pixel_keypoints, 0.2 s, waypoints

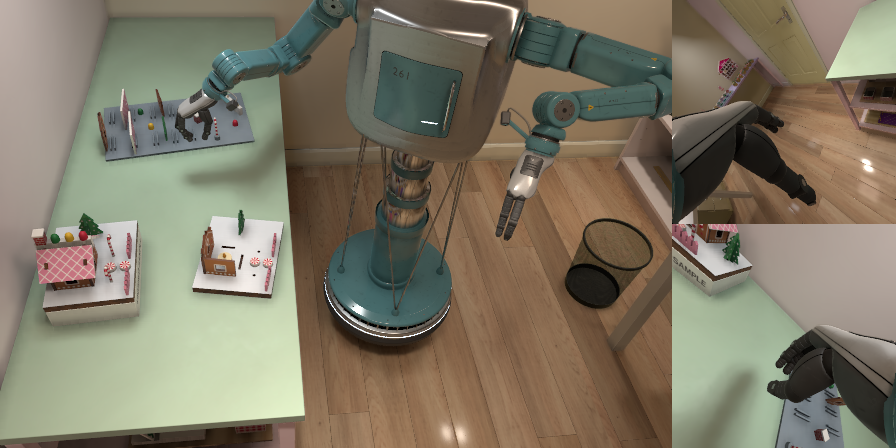R -370 -235 1580, -4 68 74, -99 6 -11, 23, tips 15 28 125, 21 65 126, 4 65 125. L 351 -22 1206, -6 68 73, 39 -66 64, 96, tips 15 12 123, 21 -106 124, 4 -106 125. Base. Camera 1162, 6 -68 -73

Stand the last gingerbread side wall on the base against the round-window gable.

R347297523360352521347354521t500500500i500500500m500500500 L687417500676456500664511500 B500500500
